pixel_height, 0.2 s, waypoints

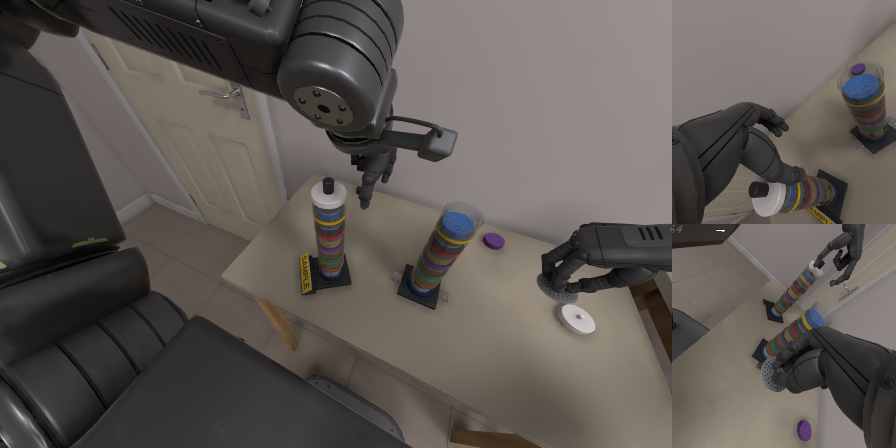R 313 285 140, 1 100 -1, -87 1 50, 3, tips 13 32 104, 20 45 105, 5 49 105, -8 34 48, -18 34 43. L 56 216 262, -1 100 0, -44 0 -90, 54, tips 12 -6 105, 20 -72 105, 5 -73 105, -8 -34 55, -18 -32 50. Base. Camera 489, 0 75 66, 100 0 0

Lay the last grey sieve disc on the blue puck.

R537243247501497501497t502512496i499495498m501495498r500500500l500500500 L373187273500500500499t500500500i500500500m500500500r500500500l500500500 B500500500
